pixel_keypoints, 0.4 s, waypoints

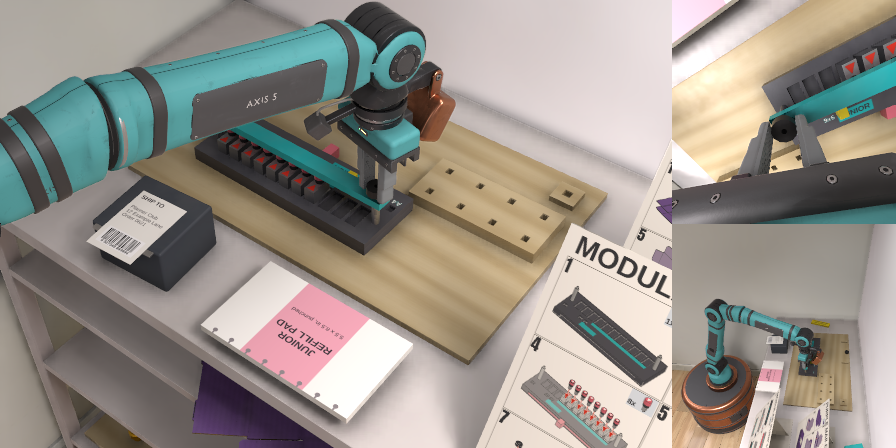R 54 -51 1312, 1 71 71, -61 -56 56, 28. Camera 1820, -1 -70 -71

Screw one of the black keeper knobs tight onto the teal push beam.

R541337501534457500545427501
